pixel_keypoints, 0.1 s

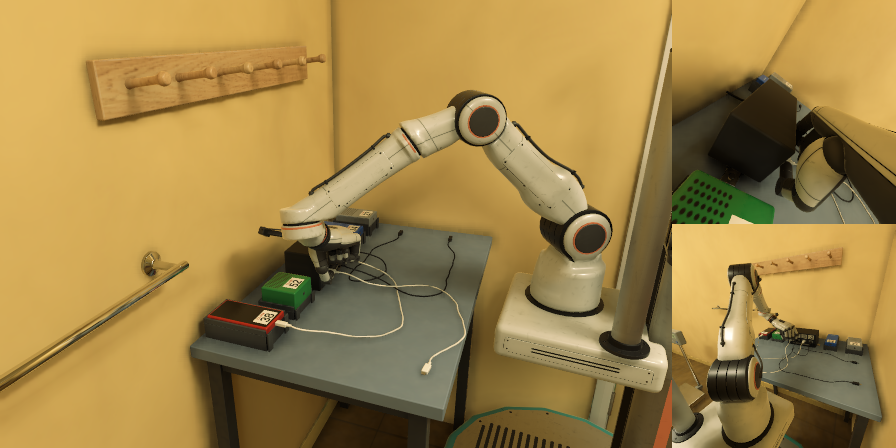R -9 135 1289, 11 83 54, 41 -54 74, 0, tips 19 52 152, 26 83 156, 9 64 89, -14 60 80, -31 60 72. Base. Camera 620, -2 -93 -36

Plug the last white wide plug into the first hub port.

R486518502490579499494570503t507520490i504477487m500500500r500502499l501500500 B500500500
